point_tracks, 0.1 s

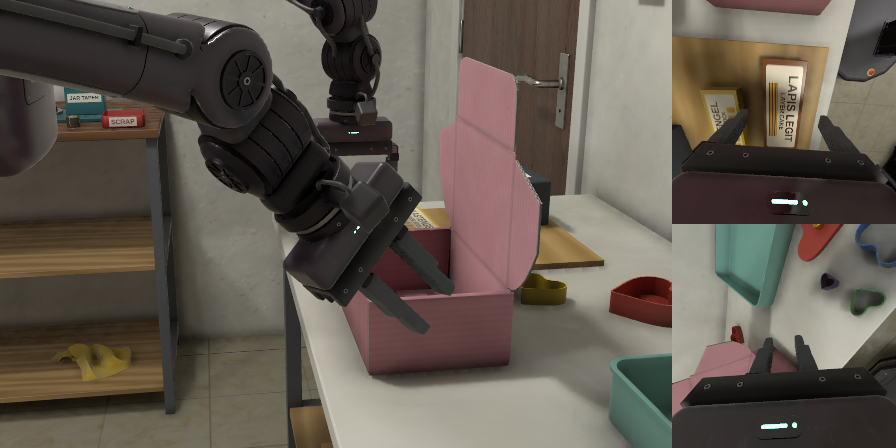R 76 66 738, 66 62 42, -57 78 -27, 30. L 22 -33 1264, 0 96 29, -99 4 -12, 102. Base. Camera 429, -1 -96 -30
0: (331.5, 211.9, 0.687)
1: (440.2, 276.9, 0.745)
2: (408.5, 324.2, 0.731)
10: (350.5, 119.1, 1.230)
11: (308.7, 202.2, 1.257)
12: (391.5, 199.2, 1.271)
base: (0.000, 0.000, 0.000)

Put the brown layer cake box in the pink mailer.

0: (355.3, 193.9, 0.687)
1: (447.6, 264.4, 0.756)
2: (427.1, 310.5, 0.730)
10: (350.6, 120.6, 1.238)
11: (309.8, 203.6, 1.265)
12: (391.5, 199.3, 1.283)
